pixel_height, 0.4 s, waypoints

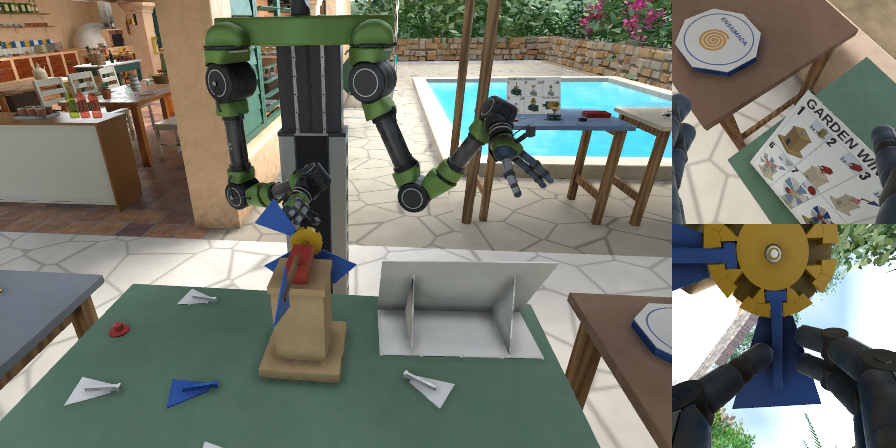R -130 468 974, -5 -5 -100, 70 -71 0, 16, tips 0 -17 145, 12 16 147, -12 16 146. L 483 387 990, 44 68 -59, -76 -6 -64, 126, tips 0 75 145, 12 -74 147, -12 -74 147. Base. Camera 797, -1 44 90, 100 2 0

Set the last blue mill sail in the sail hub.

R274211336502513483503t500499501i500501500m500501500 L530185410500500500500 B500500500
